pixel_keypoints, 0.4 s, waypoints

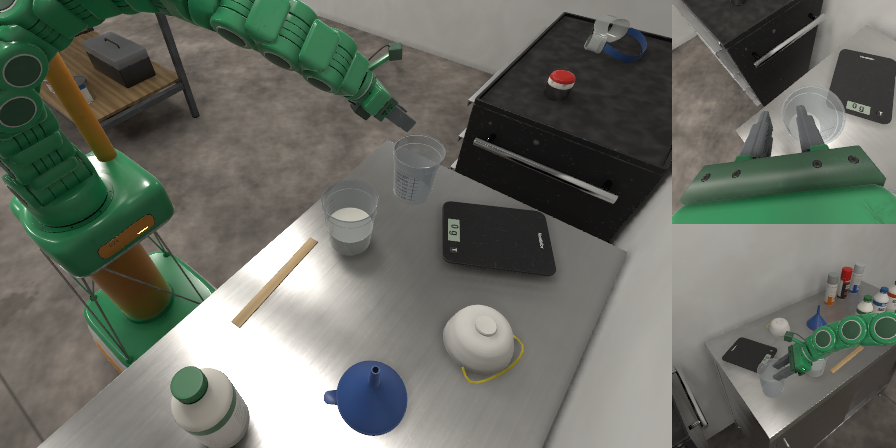R 142 -223 829, 72 31 63, 29 68 -67, 36. Camera 1575, -2 -64 -77

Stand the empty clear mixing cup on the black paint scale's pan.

R529298503561332502572350502
